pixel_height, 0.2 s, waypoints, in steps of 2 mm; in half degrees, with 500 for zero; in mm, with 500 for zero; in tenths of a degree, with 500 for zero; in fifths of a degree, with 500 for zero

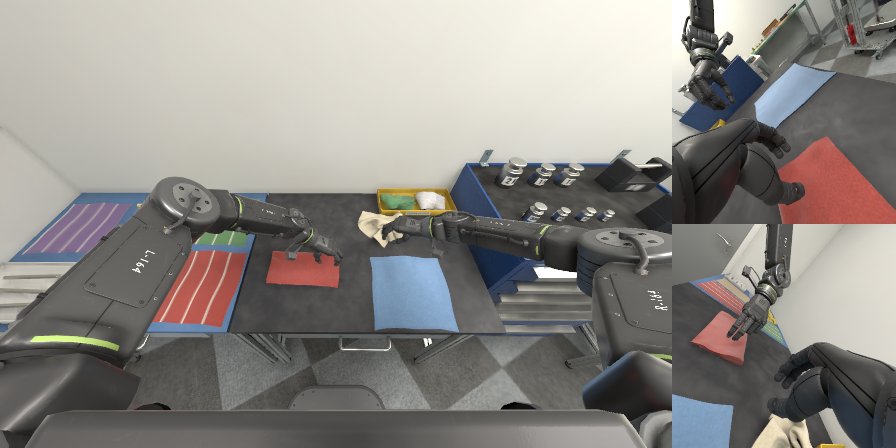R 175 589 428, -34 93 15, -84 -37 40, 20, tips 13 23 105, 20 56 106, 5 55 105, -8 34 55, -18 33 50. L -28 653 380, 2 100 0, -100 2 6, 40, tips 13 -13 105, 20 -66 105, 5 -66 105, -8 -34 55, -18 -33 50. Base. Head 0 50. Camera 1520, 0 77 64, 100 0 0

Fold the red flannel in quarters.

R389238466500500500501t500500500i500500500m500500500r500500500l501500499 L327260434500500500501t500500500m500501500r500500500l501500500 B500500500 E501500
